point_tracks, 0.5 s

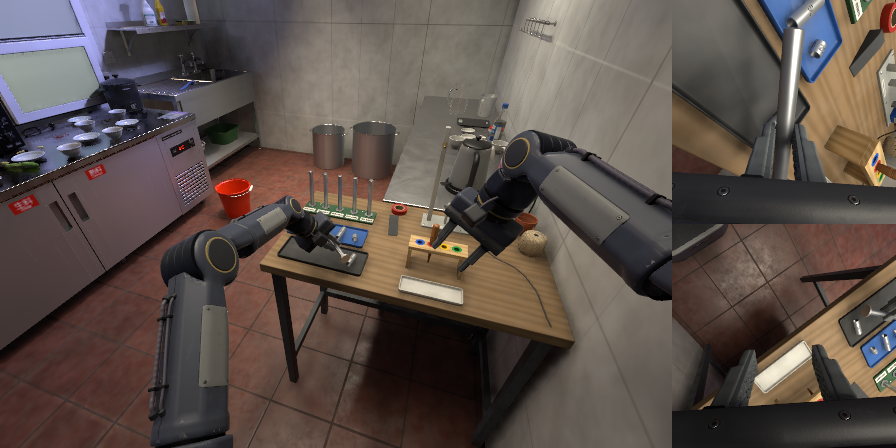R 219 56 581, -28 65 70, -66 -66 36, 51. L -7 63 938, 55 42 72, 69 -71 -12, 15. Camera 685, 0 -81 -58
0: (490.4, 209.2, 0.496)
1: (465.4, 265.9, 0.568)
2: (435.8, 239.7, 0.593)
10: (308.5, 227.7, 0.851)
11: (336.6, 239.4, 0.936)
12: (328.7, 247.5, 0.940)

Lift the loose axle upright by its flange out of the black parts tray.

0: (484.4, 244.9, 0.567)
1: (439.6, 280.5, 0.644)
2: (430.9, 248.7, 0.672)
10: (313.2, 234.5, 0.840)
11: (348.3, 244.5, 0.901)
12: (343.9, 247.1, 0.914)
